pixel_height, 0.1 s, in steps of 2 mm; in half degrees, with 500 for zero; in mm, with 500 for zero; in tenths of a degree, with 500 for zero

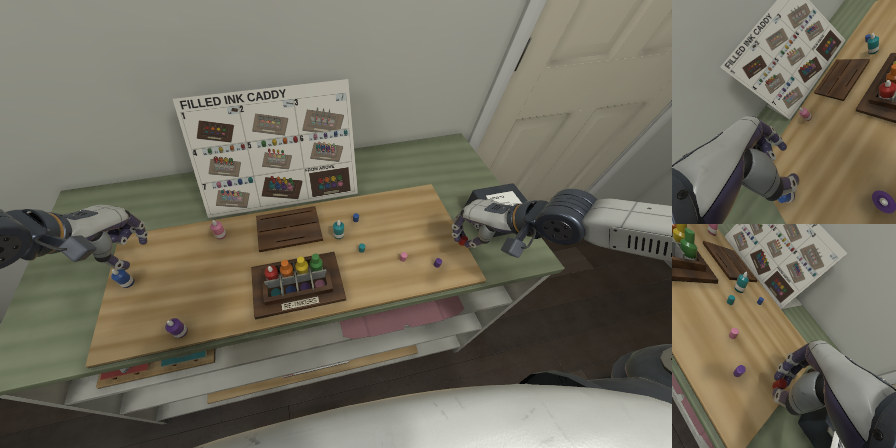R 296 575 392, -4 100 5, -60 -6 80, 8, tips 15 34 124, 24 58 125, 7 56 125, -10 41 66, -21 39 59. L -383 484 303, 0 100 0, -22 0 -98, 24, tips 15 -19 124, 15 -74 126, 6 -43 74, -10 -40 66, -22 -40 59. Base. Camera 1448, 0 80 60, 100 0 0

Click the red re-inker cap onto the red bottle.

R458230456500500500492t501514496i499495499m499494497r500500497l500500497 L132250482500500500501t500500500i500500500m500500500r500500500l500500500
